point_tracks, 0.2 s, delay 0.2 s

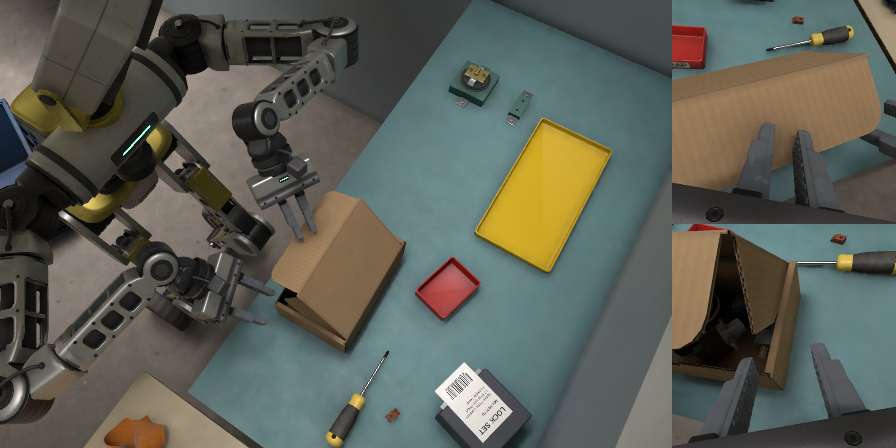R -131 148 1003, 75 40 53, -20 89 -40, 44. L -56 7 988, 35 84 41, -88 45 -17, 16. Base. Camera 1099, -3 -41 -91
0: (204.5, 281.9, 0.940)
1: (266.8, 288.2, 1.016)
2: (257.7, 322.2, 0.990)
10: (276.6, 167.8, 0.938)
11: (294.3, 231.8, 0.985)
12: (312.4, 222.6, 0.991)
base: (0.000, 0.000, 0.000)

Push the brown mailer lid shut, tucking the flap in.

0: (214.5, 326.2, 0.887)
1: (273.3, 318.6, 0.979)
2: (272.7, 355.5, 0.952)
10: (276.2, 168.1, 0.941)
11: (293.8, 231.9, 0.988)
12: (311.9, 222.7, 0.994)
